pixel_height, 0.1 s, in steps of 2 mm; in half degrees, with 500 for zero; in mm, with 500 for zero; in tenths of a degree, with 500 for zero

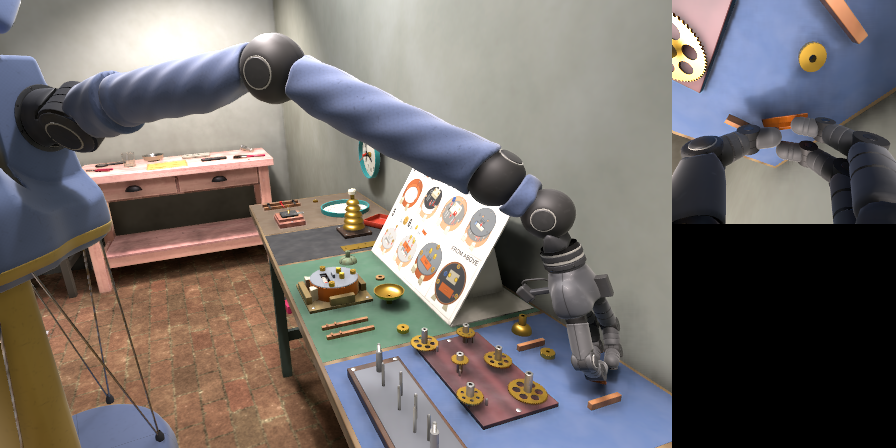R 397 455 572, 32 92 -22, 62 -3 78, 1, tips 0 -14 159, 15 17 162, -15 2 157. Base. Camera 1281, -2 32 95, 100 6 0

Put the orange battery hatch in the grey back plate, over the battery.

R592350427500497500499t500507496i500490495m500501500 B500500500
